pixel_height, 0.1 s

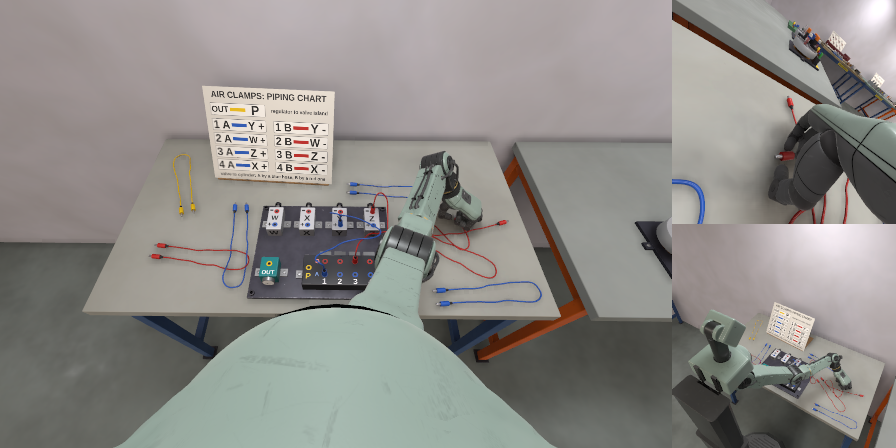R 389 809 556, -1 100 0, 95 0 -30, 15, tips 22 32 129, 23 80 131, 8 52 86, -13 48 77. Base. Head 0 56. Camera 810, 0 83 56, 100 0 0

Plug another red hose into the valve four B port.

R454220001500500500498t500501500i500500500m500500503r500500503 B500500500
